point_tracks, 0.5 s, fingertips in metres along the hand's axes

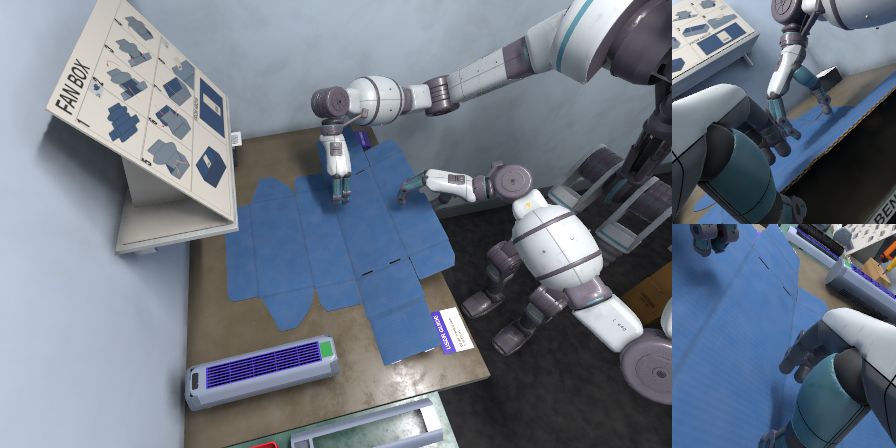R 15 -109 1072, 2 61 80, 5 79 -61, 72, tips 21 12 153, 30 104 155, 6 104 154. L 222 -62 982, -47 45 76, 86 44 27, 50, tips 22 -23 154, 30 -94 155, 6 -94 154. Base. Camera 846, -3 -61 -79
0: (339.7, 157.8, 0.976)
1: (339.0, 176.6, 1.100)
2: (340.9, 198.7, 1.044)
3 thumb: (0.021, 0.012, 0.153)
4 index: (0.030, 0.104, 0.155)
5 middle: (0.006, 0.104, 0.154)
10: (444.4, 177.6, 0.890)
11: (424.2, 206.6, 0.991)
12: (404.2, 195.1, 0.972)
13 thumb: (0.022, -0.023, 0.154)
14 index: (0.030, -0.094, 0.155)
15 middle: (0.006, -0.094, 0.154)
base: (0.000, 0.000, 0.000)

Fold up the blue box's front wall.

0: (342.2, 169.1, 1.007)
1: (341.6, 186.4, 1.130)
2: (343.5, 208.2, 1.074)
5 middle: (0.006, 0.104, 0.155)
10: (442.5, 179.0, 0.896)
11: (421.8, 208.3, 0.995)
12: (402.0, 198.3, 0.971)
14 index: (0.030, -0.093, 0.155)
